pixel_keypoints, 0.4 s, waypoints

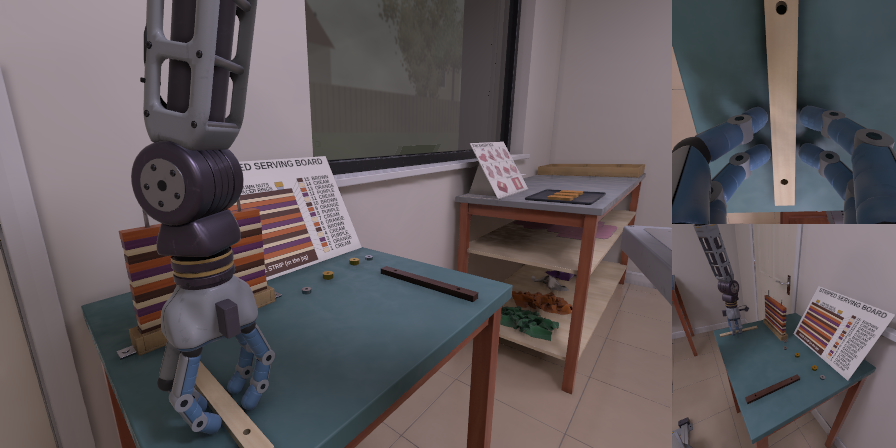R -129 202 379, 5 97 23, 72 -19 66, 26, tips 19 -21 147, 18 21 147, -18 21 146, -18 -21 146. Base. Camera 1132, -4 -97 -23

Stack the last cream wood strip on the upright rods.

R374618501378769520398753481t500511497i500486495m500488496r500513496 B500500500
